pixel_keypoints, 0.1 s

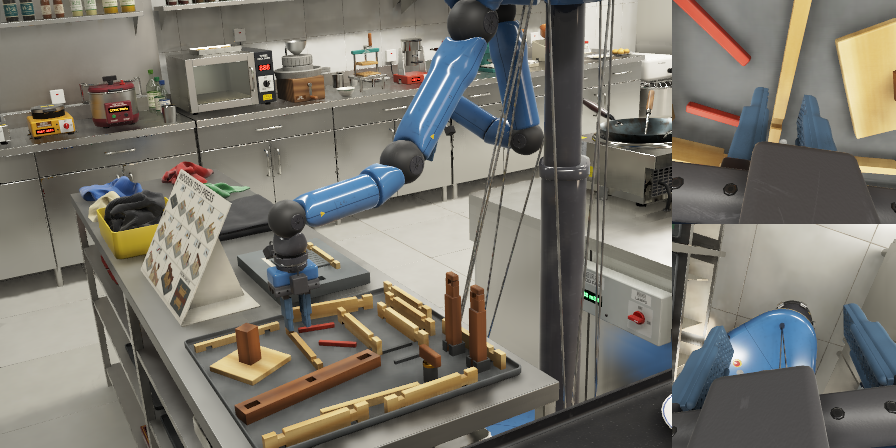R 270 -203 2365, -14 88 45, 60 -29 75, 94. L -79 201 1533, 8 95 31, -92 19 -35, 27. Base. Camera 719, -7 -95 -31

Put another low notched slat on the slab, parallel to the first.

R591351500 L455565501450649501471642501 B500500500
